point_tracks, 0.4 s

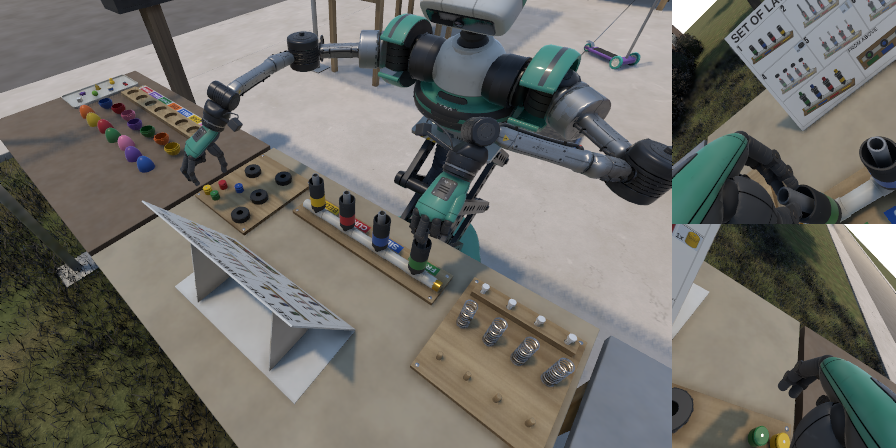R -359 -141 955, 2 67 74, -82 44 -37, 68, tips 15 6 124, 24 88 126, 6 89 125, -10 40 66, -21 39 60. L 186 16 708, 4 67 75, 66 -58 48, 11, tips 16 -32 124, 24 -57 125, 6 -59 125, -10 -41 60, -21 -40 55. Base. Camera 699, -3 -68 -73
0: (194.6, 136.8, 0.866)
1: (223.3, 167.3, 0.971)
2: (193.6, 179.2, 0.939)
3: (0.015, 0.006, 0.124)
4: (0.024, 0.088, 0.126)
5: (0.006, 0.089, 0.125)
6: (-0.010, 0.040, 0.066)
7: (-0.021, 0.039, 0.060)
10: (433.3, 188.1, 0.618)
11: (427.2, 226.2, 0.715)
12: (419.3, 234.8, 0.701)
13: (0.016, -0.032, 0.124)
14: (0.024, -0.057, 0.125)
15: (0.006, -0.059, 0.125)
16: (-0.010, -0.041, 0.060)
17: (-0.021, -0.040, 0.055)
base: (0.000, 0.000, 0.000)

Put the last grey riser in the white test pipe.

0: (194.6, 136.8, 0.866)
1: (223.3, 167.3, 0.972)
2: (193.6, 179.2, 0.939)
4: (0.024, 0.089, 0.126)
6: (-0.010, 0.041, 0.066)
7: (-0.021, 0.039, 0.059)
10: (431.9, 195.2, 0.632)
11: (424.6, 233.2, 0.726)
12: (419.6, 238.7, 0.716)
13: (0.016, -0.036, 0.123)
14: (0.023, -0.055, 0.125)
15: (0.006, -0.056, 0.124)
16: (-0.010, -0.041, 0.061)
